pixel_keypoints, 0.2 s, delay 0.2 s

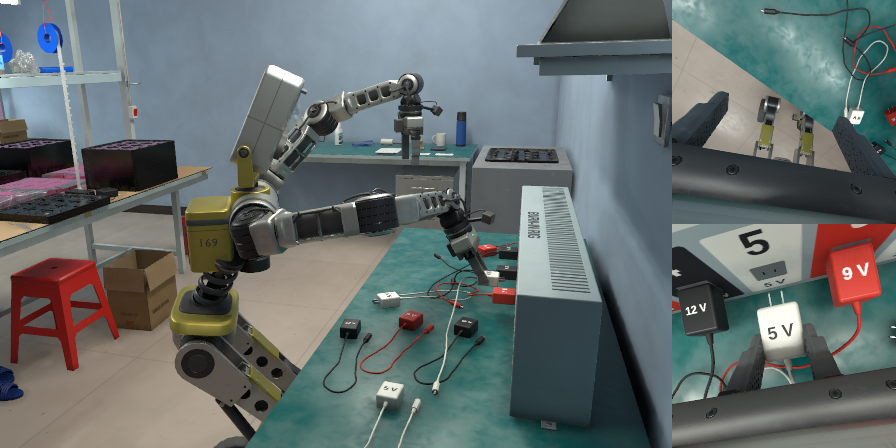R 371 128 1454, 49 87 9, -30 26 -92, 39. L 214 -190 1676, 3 96 27, 12 27 -96, 110. Base. Camera 605, -3 -96 -27

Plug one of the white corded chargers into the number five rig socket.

R630520500654576496652587503 L573338500 B500500500
